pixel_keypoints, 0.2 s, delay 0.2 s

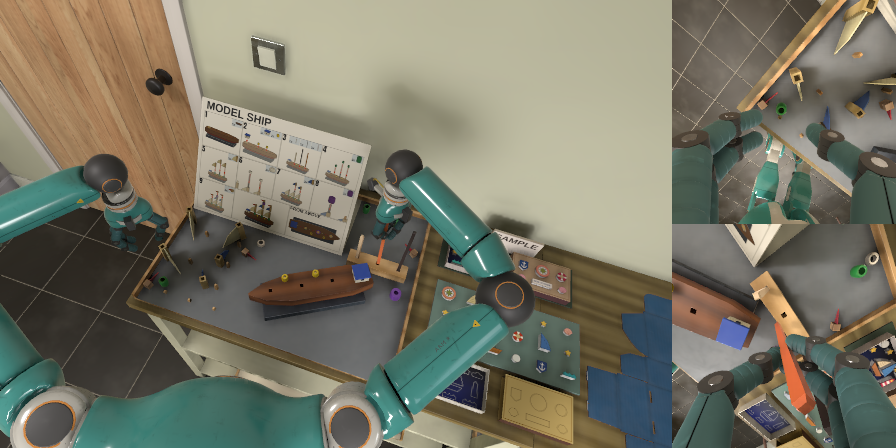R 122 22 1007, -4 55 83, 75 -53 39, 0, tips 0 -7 144, 12 10 147, -12 3 144. L -440 35 965, -8 54 83, 93 -27 26, 40, tips 0 29 146, 12 -28 147, -12 -27 147. Base. Camera 1839, 8 -55 -83

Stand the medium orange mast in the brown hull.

R558463487t500509496i500490496m500498499 L292477500325515501294528499t500500500i500500500m500500500 B500500500
